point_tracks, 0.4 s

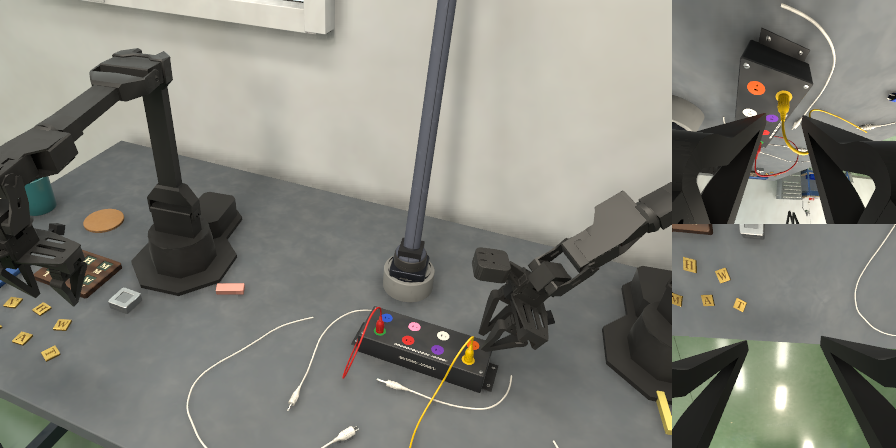R -417 106 827, 3 78 62, 96 15 -24, 66. L 238 180 897, -51 67 54, -10 58 -81, 32. Camera 1619, 0 -81 -58
0: (20.4, 231.9, 0.752)
1: (27.2, 289.7, 0.837)
2: (76.1, 300.6, 0.816)
10: (537.0, 290.6, 0.832)
11: (486.1, 348.7, 0.876)
12: (482.2, 324.3, 0.918)

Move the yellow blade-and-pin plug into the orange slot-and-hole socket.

10: (520.9, 304.3, 0.851)
11: (472.7, 360.5, 0.896)
12: (469.7, 336.8, 0.937)
